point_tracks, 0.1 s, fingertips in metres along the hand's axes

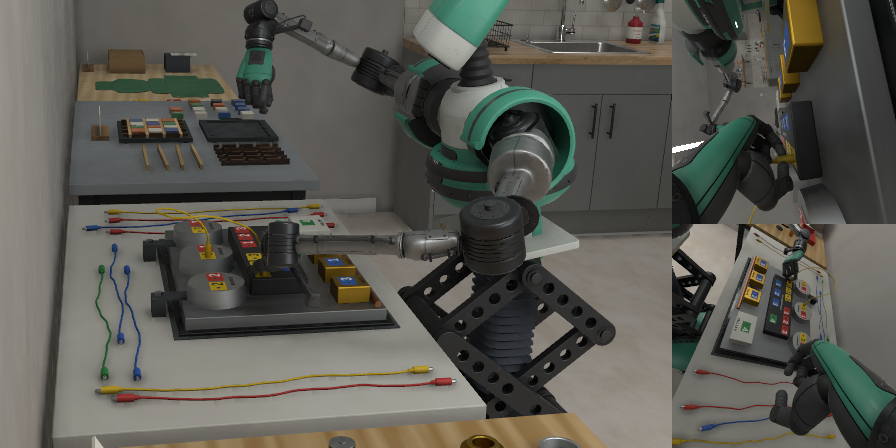R -154 -248 2250, 6 89 46, -13 46 -88, 12, tips 17 28 106, 18 66 108, 6 44 74, -10 40 66, -21 39 60. L -136 77 1825, -63 36 69, -59 35 -72, 0, tips 15 -36 106, 18 -57 108, 7 -45 63, -10 -43 56, -22 -42 51. Base. Camera 680, 4 -96 -29
0: (260.4, 58.2, 2.195)
1: (266.6, 108.0, 2.264)
2: (263.9, 113.2, 2.236)
3 thumb: (0.017, 0.028, 0.106)
4 index: (0.018, 0.066, 0.108)
5 middle: (0.006, 0.044, 0.074)
6 ring: (-0.010, 0.040, 0.066)
7 little: (-0.021, 0.039, 0.060)
10: (299.6, 243.4, 1.742)
11: (255.5, 268.5, 1.818)
12: (262.8, 264.1, 1.832)
13 thumb: (0.015, -0.036, 0.106)
14 index: (0.018, -0.057, 0.108)
15 middle: (0.007, -0.045, 0.063)
16 ring: (-0.010, -0.043, 0.056)
17 little: (-0.022, -0.042, 0.051)
base: (0.000, 0.000, 0.000)

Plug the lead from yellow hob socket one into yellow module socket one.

0: (259.7, 58.5, 2.195)
1: (266.0, 108.2, 2.264)
2: (263.3, 113.5, 2.236)
4 index: (0.017, 0.066, 0.108)
10: (298.3, 248.1, 1.744)
11: (255.4, 273.9, 1.821)
12: (262.6, 269.4, 1.835)
13 thumb: (0.022, -0.062, 0.087)
14 index: (0.024, -0.032, 0.088)
